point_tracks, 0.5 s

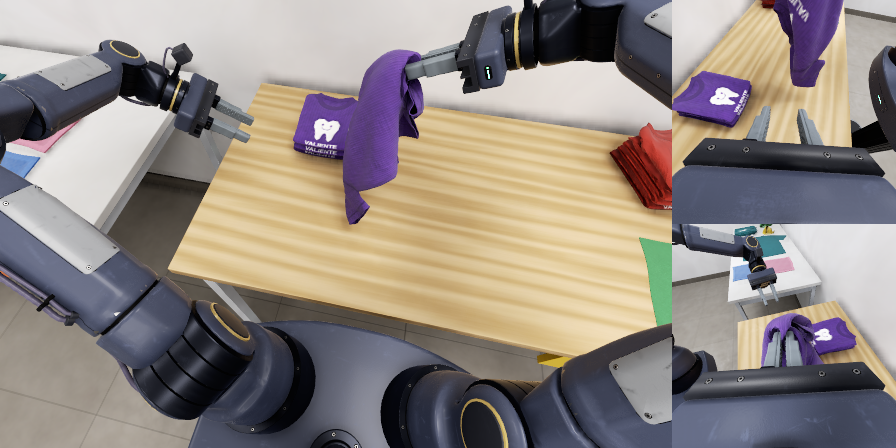R 118 -229 478, -80 -4 60, 38 -80 46, 5. L -186 -196 667, 82 31 48, -3 87 -50, 38. Base. Head 12 60. Camera 1546, 0 -50 -87
0: (506.6, 42.9, 0.407)
1: (412.9, 71.6, 0.472)
2: (417.5, 61.8, 0.484)
10: (182.8, 97.9, 0.609)
11: (241.6, 137.4, 0.652)
12: (246.6, 116.8, 0.681)
base: (0.000, 0.000, 0.000)
head: (0.209, 1.046)

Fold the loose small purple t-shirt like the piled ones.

0: (506.1, 42.8, 0.406)
1: (413.0, 70.6, 0.473)
2: (416.7, 62.7, 0.483)
10: (182.8, 97.9, 0.609)
11: (241.6, 137.4, 0.652)
12: (246.5, 116.9, 0.681)
